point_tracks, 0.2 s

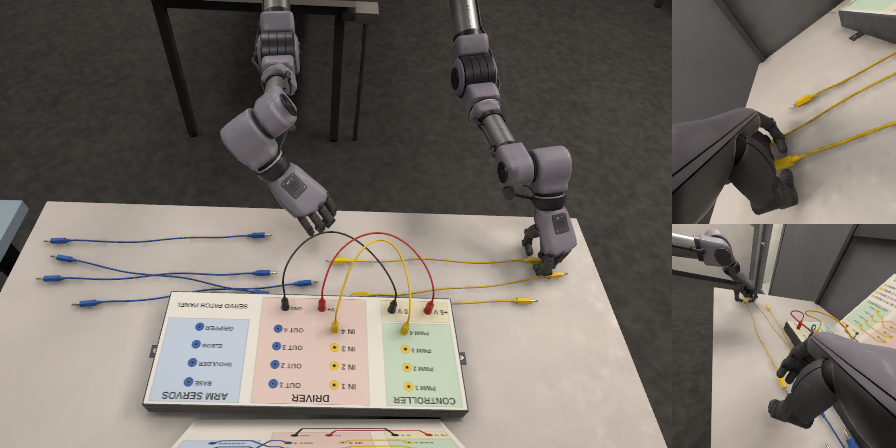R -36 -26 942, 17 43 89, 74 53 -40, 31, tips 15 24 124, 23 70 126, 5 70 125, -13 70 121, -33 71 109. L 437 84 1016, -4 61 79, -29 -77 58, 12, tips 16 -27 109, 23 -65 110, 5 -43 74, -11 -40 66, -27 -38 60. Base. Camera 839, 4 -61 -79
0: (303.9, 180.4, 0.835)
1: (308.6, 203.7, 0.952)
2: (326.8, 216.8, 0.931)
3: (0.015, 0.024, 0.124)
4: (0.023, 0.070, 0.126)
5: (0.005, 0.070, 0.125)
6: (-0.013, 0.070, 0.121)
7: (-0.033, 0.071, 0.109)
10: (554.8, 228.3, 0.921)
11: (528.2, 255.1, 1.025)
12: (535.9, 266.8, 1.007)
13: (0.016, -0.027, 0.109)
14: (0.023, -0.065, 0.110)
15: (0.005, -0.043, 0.074)
16: (-0.011, -0.040, 0.066)
17: (-0.027, -0.038, 0.060)
base: (0.000, 0.000, 0.000)

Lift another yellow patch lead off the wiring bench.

4: (0.022, 0.069, 0.125)
10: (553.9, 229.0, 0.923)
11: (527.6, 255.7, 1.027)
12: (535.2, 267.3, 1.009)
14: (0.022, -0.065, 0.110)
17: (-0.027, -0.037, 0.059)
